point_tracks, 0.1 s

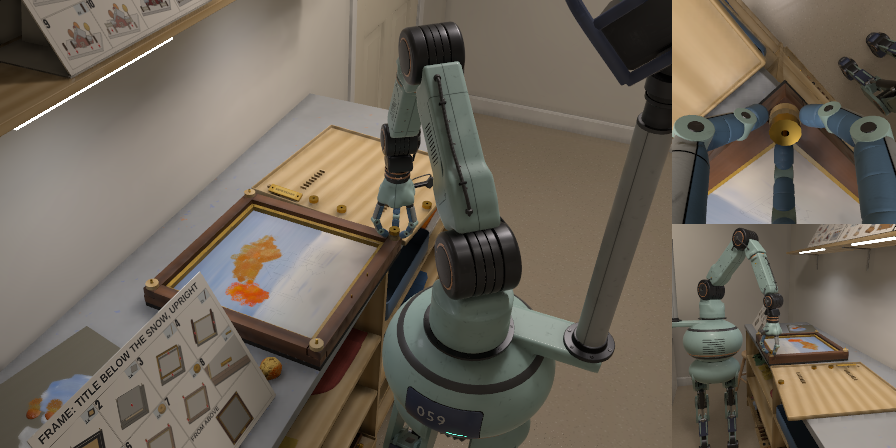R 143 13 1751, 1 81 59, -15 58 -80, 31, tips 0 -23 147, 20 12 146, -21 12 147. Base. Camera 1110, 1 -81 -59
0: (395.7, 187.0, 1.681)
1: (394.7, 222.3, 1.772)
2: (392.8, 234.5, 1.731)
3: (0.000, -0.023, 0.147)
4: (0.020, 0.012, 0.146)
5: (-0.021, 0.012, 0.147)
base: (0.000, 0.000, 0.000)

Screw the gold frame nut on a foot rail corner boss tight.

0: (395.7, 187.0, 1.681)
1: (394.5, 223.3, 1.768)
2: (393.0, 233.4, 1.734)
3: (0.000, -0.020, 0.147)
4: (0.017, 0.010, 0.146)
5: (-0.016, 0.010, 0.147)
